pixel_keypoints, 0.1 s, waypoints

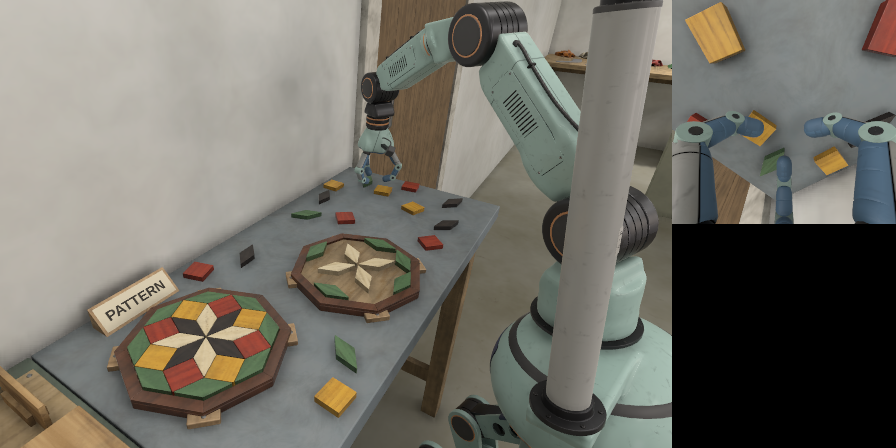R 103 -122 1186, -2 87 50, -98 -12 16, 48, tips 0 -32 133, 28 16 133, -28 16 133. Base. Camera 525, 3 -87 -49

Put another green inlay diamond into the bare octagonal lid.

R534367565543428560518422565t500499500i500500500m500500500 B500500500
